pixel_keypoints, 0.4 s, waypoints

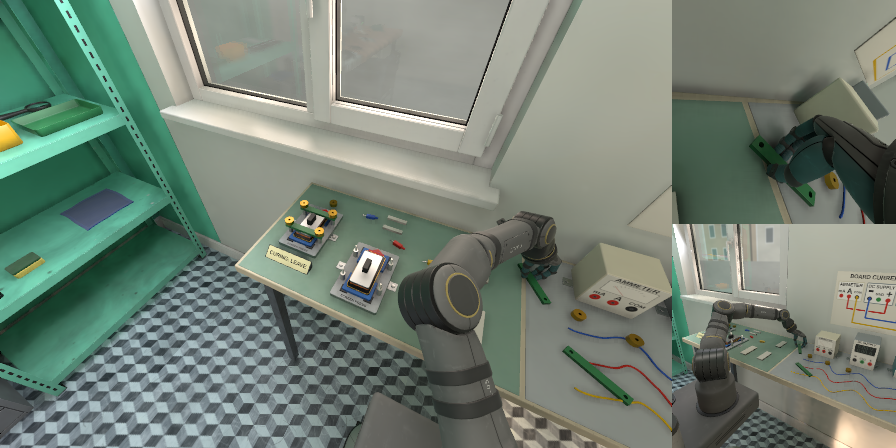R 495 128 689, 0 70 71, 100 -5 4, 15, tips 13 26 104, 18 53 105, 4 53 105. Base. Head 26 45. Camera 593, 0 -70 -71

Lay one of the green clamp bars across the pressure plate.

R723521483691569485699568485t501513496i499493498m500494499 E499500
